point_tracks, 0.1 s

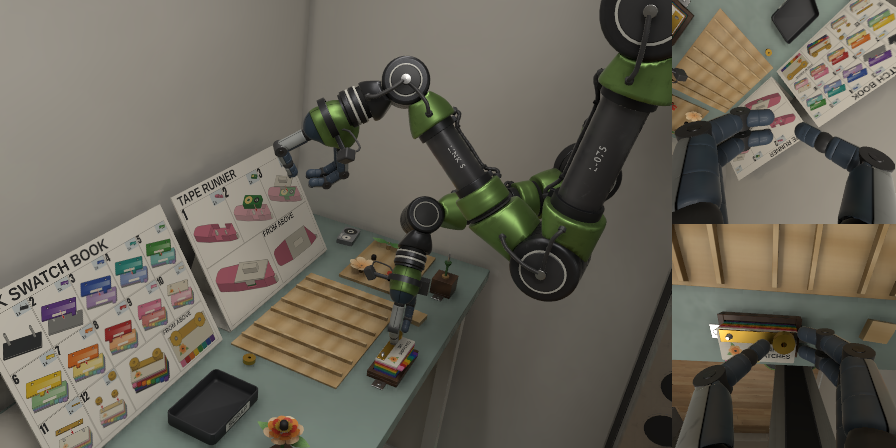R 123 214 1343, -9 88 47, 31 -42 85, 30, tips 0 -24 145, 12 23 146, -12 23 146. L -59 -74 1111, -47 69 54, -85 -20 -48, 20, tips 0 19 129, 12 -18 131, -12 -18 131. Base. Camera 1675, 9 -88 -46
0: (404.8, 279.4, 1.287)
1: (393.4, 336.8, 1.322)
2: (399.3, 323.0, 1.364)
3: (0.000, -0.024, 0.145)
4: (0.012, 0.023, 0.146)
5: (-0.012, 0.023, 0.146)
10: (333.2, 122.0, 1.046)
11: (288.6, 175.4, 1.102)
12: (309.8, 181.1, 1.121)
13: (0.000, 0.019, 0.129)
14: (0.012, -0.018, 0.131)
15: (-0.012, -0.018, 0.131)
base: (0.000, 0.000, 0.000)

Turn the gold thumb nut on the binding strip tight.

0: (404.5, 279.0, 1.287)
1: (401.0, 337.4, 1.321)
2: (391.3, 322.4, 1.363)
10: (333.0, 122.1, 1.046)
11: (288.5, 175.5, 1.102)
12: (309.6, 181.2, 1.121)
